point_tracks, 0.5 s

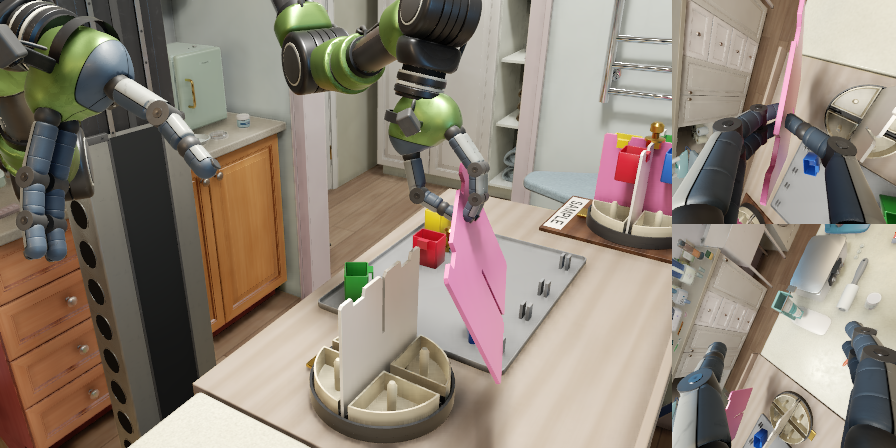R -166 -17 480, 38 90 -22, -89 42 19, 126, tips 0 -75 146, 12 74 147, -12 74 147. L 150 -15 742, 40 92 -4, -80 37 47, 0, tips 0 7 144, 12 -8 146, -12 -8 147. Base. Camera 629, -3 -90 -43
0: (75.0, 69.5, 0.507)
1: (199.3, 159.4, 0.466)
2: (43.4, 240.1, 0.494)
3: (0.000, -0.075, 0.146)
4: (0.012, 0.074, 0.147)
5: (-0.012, 0.074, 0.147)
10: (420.8, 118.4, 0.748)
11: (453.8, 213.3, 0.747)
12: (468.8, 206.9, 0.738)
13: (0.000, 0.007, 0.144)
14: (0.012, -0.008, 0.146)
15: (-0.012, -0.008, 0.147)
base: (0.000, 0.000, 0.000)

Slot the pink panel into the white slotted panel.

0: (75.0, 69.1, 0.508)
1: (199.2, 158.9, 0.467)
2: (43.3, 239.7, 0.495)
10: (331.6, 53.7, 0.759)
11: (375.2, 142.5, 0.760)
12: (388.4, 134.8, 0.765)
13: (0.000, -0.019, 0.128)
14: (0.012, 0.016, 0.132)
15: (-0.012, 0.018, 0.132)
